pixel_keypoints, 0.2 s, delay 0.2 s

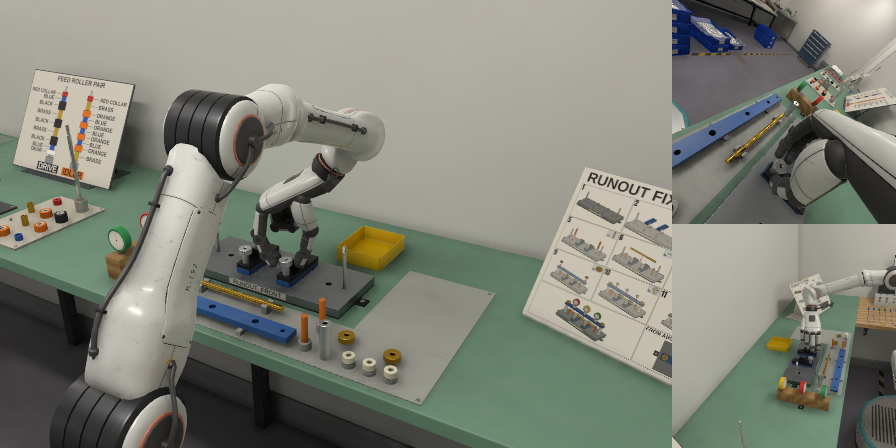R -97 66 1265, 0 91 42, -96 -11 25, 31, tips 21 41 176, 34 92 178, 8 93 178, -14 57 94, -30 55 85. Base. Camera 651, 0 -91 -42

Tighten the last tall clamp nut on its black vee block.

R448465500462550502438547498t499499500i500500500m500501500r500500500l500500500 B500500500
